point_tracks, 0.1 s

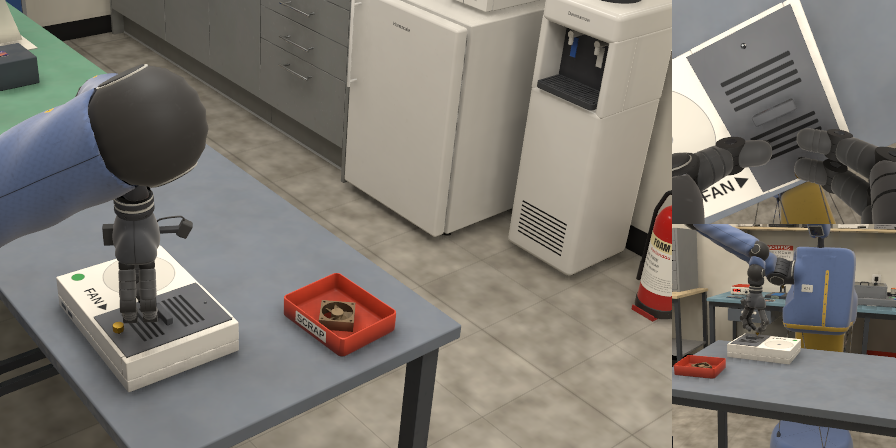R -310 133 1563, -4 86 50, 13 50 -85, 22, tips 0 -23 159, 15 21 160, -15 21 160. Camera 1020, 5 -86 -51
0: (136.1, 242.3, 1.502)
1: (141.6, 298.8, 1.581)
2: (140.6, 313.8, 1.545)
3: (0.000, -0.023, 0.159)
4: (0.015, 0.021, 0.160)
5: (-0.015, 0.021, 0.160)

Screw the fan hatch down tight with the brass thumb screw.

0: (130.1, 244.6, 1.496)
1: (130.2, 302.2, 1.572)
2: (140.1, 315.6, 1.541)
